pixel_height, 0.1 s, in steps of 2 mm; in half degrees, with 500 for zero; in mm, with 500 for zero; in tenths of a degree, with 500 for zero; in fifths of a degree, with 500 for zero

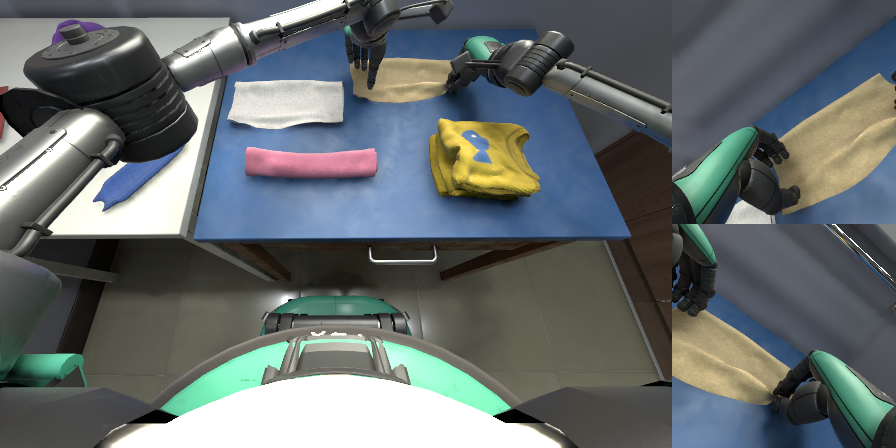R 271 402 503, -6 95 30, 0 -30 95, 0, tips 16 36 125, 21 50 125, 7 48 125, -13 47 121, -28 49 109. L 77 389 513, 4 100 3, 0 3 -100, 40, tips 16 -19 125, 21 -74 125, 4 -74 126, -13 -75 121, -28 -77 109. Base. Head 0 56. Camera 1178, 0 93 35, 100 0 0

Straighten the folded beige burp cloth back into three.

R452081388t504540479i497478489m498489494r500500500 L369077388500500500501t500500500i500500501m500499500r501499500l500500500 E500499
